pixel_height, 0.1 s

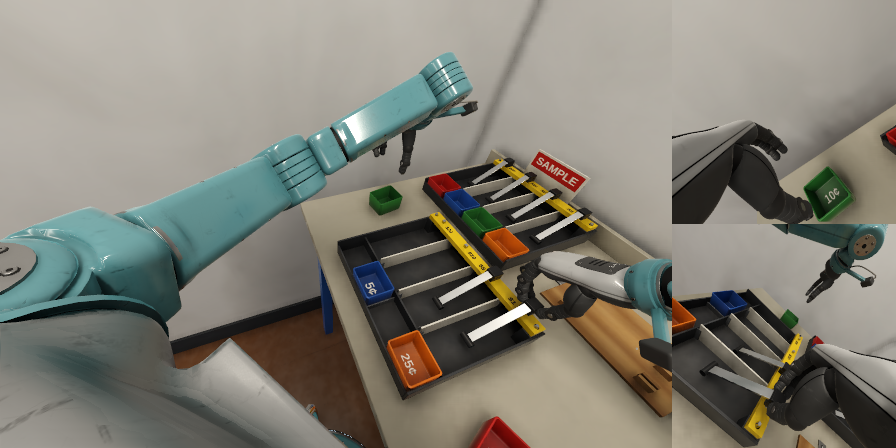R 323 388 194, 0 100 0, -33 0 95, 16, tips 15 30 124, 21 60 125, 4 61 125. L 132 335 535, -1 100 0, 47 0 -88, 71, tips 15 -4 124, 21 -90 125, 4 -90 125. Base. Camera 487, 0 72 69, 100 0 0

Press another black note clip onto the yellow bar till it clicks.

R533302097499500500485t502514496i500490497m500496498 L390158151500500500501t500500500i500501500m500500500
